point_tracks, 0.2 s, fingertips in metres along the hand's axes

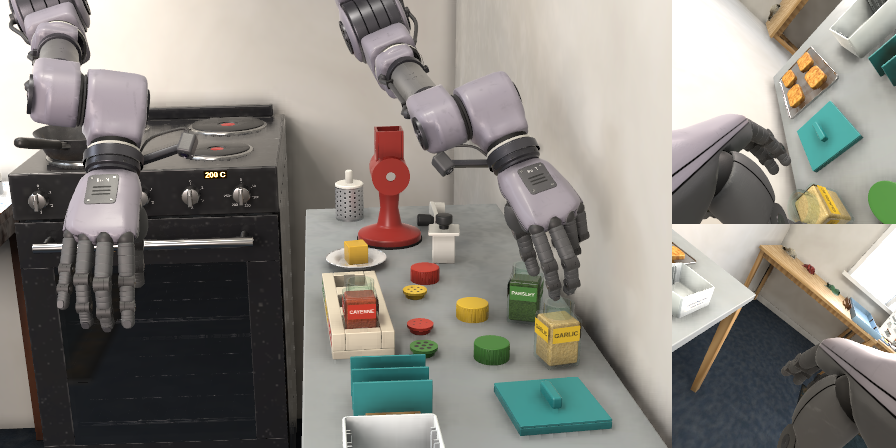R -229 80 1009, 2 96 30, 3 29 -96, 96, tips 15 -12 123, 26 105 124, 5 106 125, -16 106 122, -40 102 103. L 255 63 1113, 27 90 34, -23 -28 93, 59, tips 15 -10 125, 24 -84 125, 5 -84 125, -11 -40 66, -27 -38 59. Base. Camera 1352, -2 -95 -30
0: (116.2, 190.1, 0.973)
1: (136.2, 277.0, 1.064)
2: (116.0, 316.2, 0.953)
3 thumb: (0.015, -0.012, 0.123)
4 index: (0.026, 0.105, 0.124)
5 middle: (0.005, 0.106, 0.125)
6 ring: (-0.016, 0.106, 0.122)
7 little: (-0.040, 0.102, 0.103)
10: (525.5, 184.3, 1.072)
11: (531.0, 264.4, 1.149)
12: (560.3, 286.3, 1.076)
13 thumb: (0.015, -0.010, 0.125)
14 index: (0.024, -0.084, 0.125)
15 middle: (0.005, -0.084, 0.125)
16 ring: (-0.011, -0.040, 0.066)
17 little: (-0.027, -0.038, 0.059)
base: (0.000, 0.000, 0.000)

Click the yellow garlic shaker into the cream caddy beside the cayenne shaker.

0: (116.4, 190.0, 0.973)
1: (136.3, 276.9, 1.064)
2: (116.1, 316.1, 0.953)
10: (526.2, 185.6, 1.072)
11: (532.0, 265.6, 1.150)
12: (561.4, 287.5, 1.076)
15 middle: (0.005, -0.085, 0.125)
